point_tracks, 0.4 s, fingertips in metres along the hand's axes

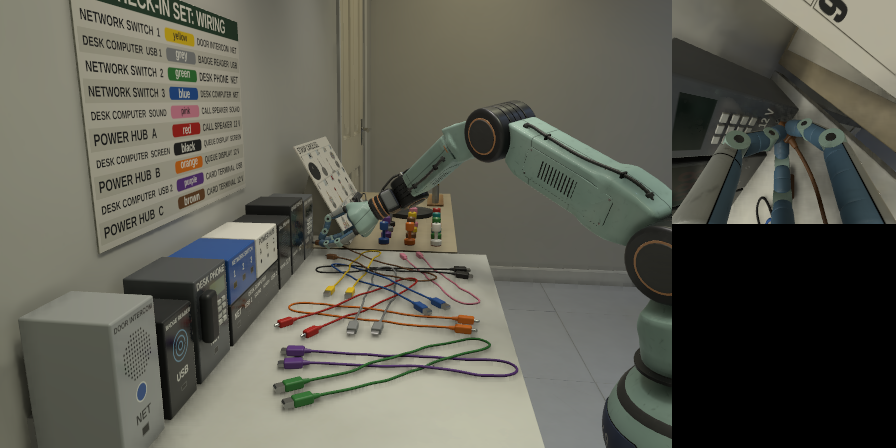R -30 39 1387, -84 49 26, 52 85 10, 4, tips 0 -5 144, 11 4 147, -12 4 146. Base. Camera 381, -1 -98 -22
0: (363.1, 215.4, 1.356)
1: (320.9, 234.4, 1.385)
2: (325.8, 242.3, 1.388)
3 thumb: (0.000, -0.005, 0.144)
4 index: (0.011, 0.004, 0.147)
5 middle: (-0.012, 0.004, 0.146)
base: (0.000, 0.000, 0.000)

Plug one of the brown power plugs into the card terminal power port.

0: (361.3, 215.7, 1.356)
1: (319.5, 235.3, 1.386)
2: (323.6, 241.9, 1.388)
3 thumb: (0.000, 0.003, 0.140)
4 index: (-0.007, -0.004, 0.136)
5 middle: (0.006, -0.003, 0.136)
